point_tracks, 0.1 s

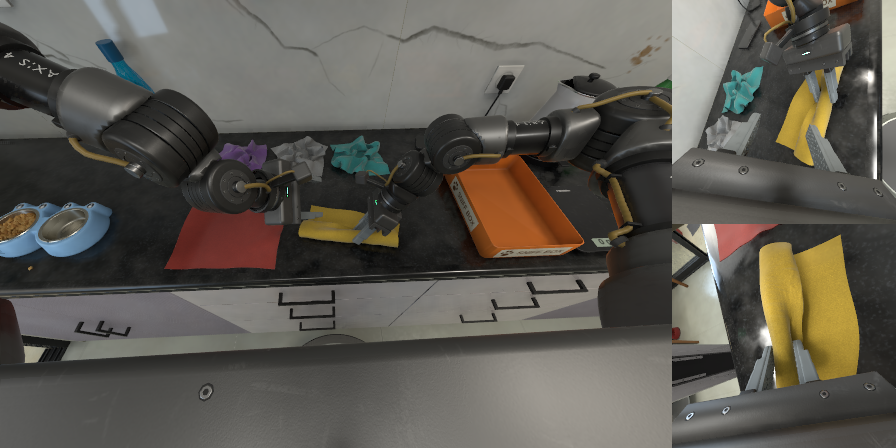R 57 26 576, -51 61 61, 8 -68 73, 27. L -44 -58 482, 55 -4 84, 4 100 2, 64. Base. Head -3 56. Camera 518, 0 -56 -83
0: (387.6, 202.3, 0.503)
1: (357.2, 239.9, 0.559)
2: (357.2, 227.0, 0.594)
10: (270.4, 191.7, 0.382)
11: (315.3, 215.7, 0.483)
12: (313.6, 176.5, 0.481)
base: (0.000, 0.000, 0.000)
head: (-0.054, 0.979)

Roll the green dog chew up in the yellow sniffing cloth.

0: (386.6, 196.5, 0.516)
1: (357.3, 236.5, 0.559)
2: (356.9, 226.9, 0.594)
10: (270.5, 191.8, 0.382)
11: (315.3, 215.8, 0.483)
12: (313.6, 176.6, 0.482)
